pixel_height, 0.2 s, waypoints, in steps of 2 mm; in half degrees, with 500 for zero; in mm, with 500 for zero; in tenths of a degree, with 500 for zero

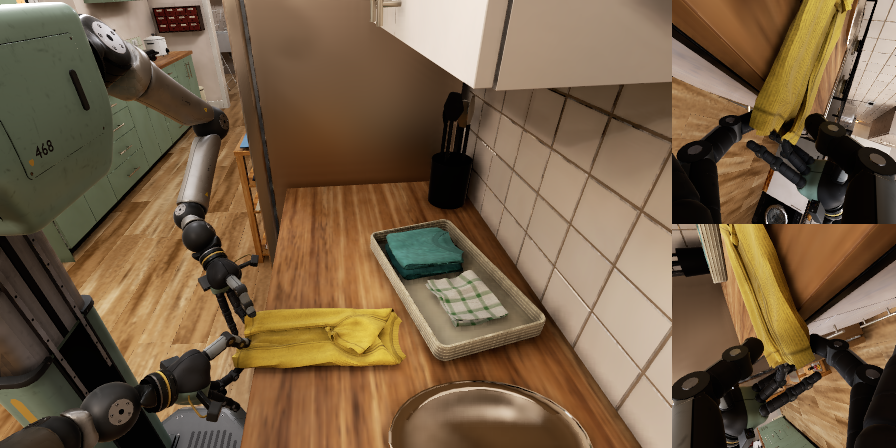R -213 595 446, 57 44 70, -27 90 -34, 35, tips 0 -27 145, 23 99 132, 0 26 147, -23 98 134. L -217 593 549, 58 45 -68, 30 -89 -34, 35, tips 0 27 145, 23 -103 129, 0 -26 146, -23 -103 129. Base. Camera 1524, -2 55 84, 100 4 0

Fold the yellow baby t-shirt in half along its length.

R239355464500500500490t500504501i500504497m500494500r500505495 L248315465500500500491t500495500i500500500m500504500r500500500 B500500500
